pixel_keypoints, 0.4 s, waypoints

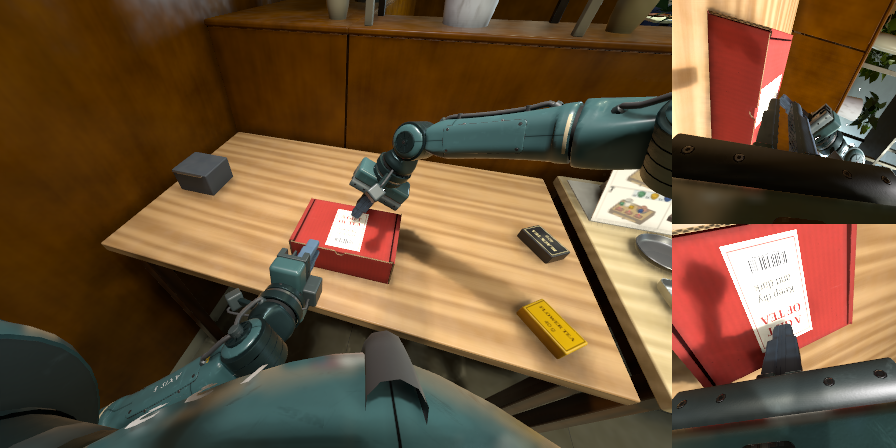R 49 -28 586, -42 54 73, -87 -47 -15, 0. L -45 49 482, 26 -51 82, 4 -84 -54, 12. Base. Head 9 46. Camera 503, 0 -70 -71

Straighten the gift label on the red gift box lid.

R546449478521503482514497481 L439607481469527489469547488 B500500500
